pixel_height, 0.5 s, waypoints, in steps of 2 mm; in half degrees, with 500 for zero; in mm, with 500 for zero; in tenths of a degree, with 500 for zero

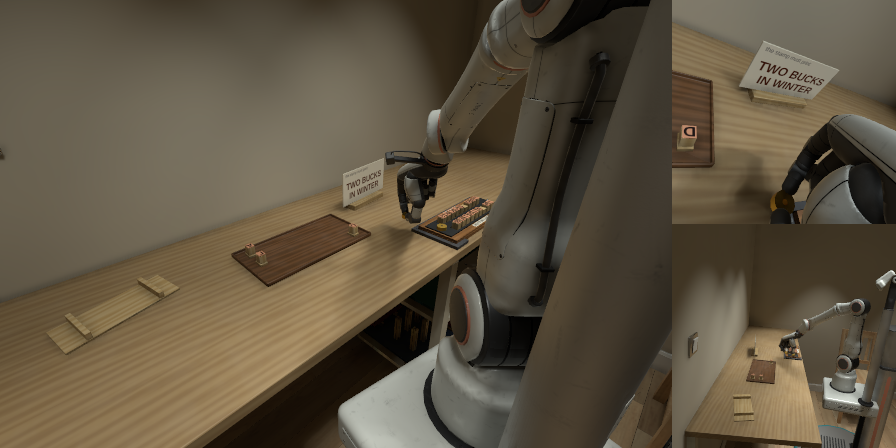R 186 404 812, 0 100 0, -10 0 100, 8, tips 25 47 154, 25 87 156, 9 64 89, -14 61 79, -31 59 72. Base. Camera 1264, -1 46 89, 100 2 0

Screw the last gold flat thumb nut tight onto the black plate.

R454202431501436500492t501509497i501490496m500499501r500500500l501500500 B500500500
